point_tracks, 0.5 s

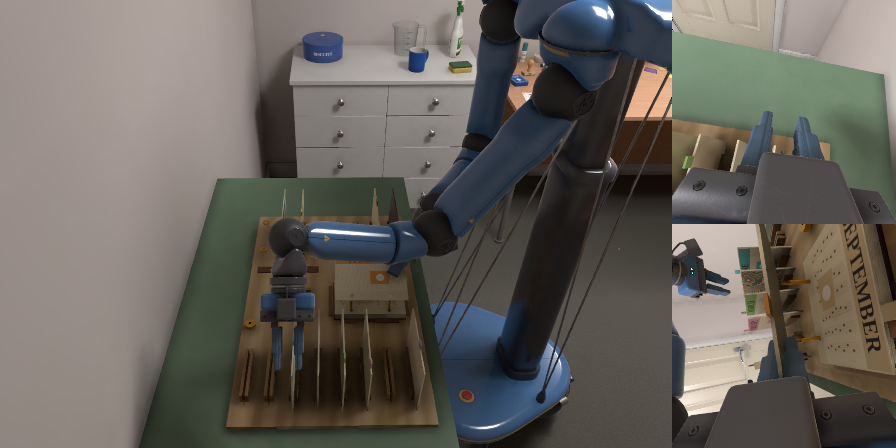R 138 115 1258, -52 71 -47, 0 55 84, 6. L -86 248 951, 1 99 -12, -100 1 -1, 26. Base. Camera 973, 0 -79 -62
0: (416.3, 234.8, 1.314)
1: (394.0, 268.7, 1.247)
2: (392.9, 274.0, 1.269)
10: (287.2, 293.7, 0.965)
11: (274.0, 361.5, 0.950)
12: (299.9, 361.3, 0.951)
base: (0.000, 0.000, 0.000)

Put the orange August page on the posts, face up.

0: (415.2, 236.2, 1.320)
1: (392.8, 270.7, 1.255)
2: (392.0, 274.6, 1.272)
10: (287.2, 293.7, 0.965)
11: (274.0, 361.4, 0.950)
12: (299.9, 361.2, 0.951)
